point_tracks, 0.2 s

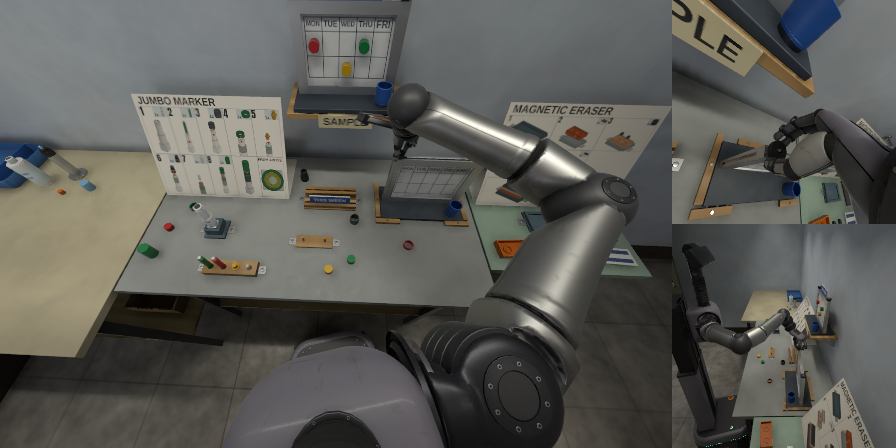R 165 -187 584, -1 52 86, 54 -72 44, 25, tips 12 20 104, 20 57 106, 5 57 106, -8 35 48. Base. Head -12 59. Camera 1412, 0 -51 -86
0: (412.4, 107.1, 0.481)
1: (394.7, 156.3, 0.574)
2: (401.9, 146.4, 0.594)
3: (0.012, 0.020, 0.104)
4: (0.020, 0.057, 0.106)
5: (0.005, 0.057, 0.106)
6: (-0.008, 0.035, 0.048)
base: (0.000, 0.000, 0.000)
head: (-0.205, 1.028)

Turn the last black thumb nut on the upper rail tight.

0: (412.5, 107.3, 0.480)
1: (400.5, 158.7, 0.569)
2: (397.3, 144.7, 0.597)
3: (0.013, 0.017, 0.104)
4: (0.020, 0.063, 0.106)
5: (0.005, 0.061, 0.106)
6: (-0.009, 0.034, 0.052)
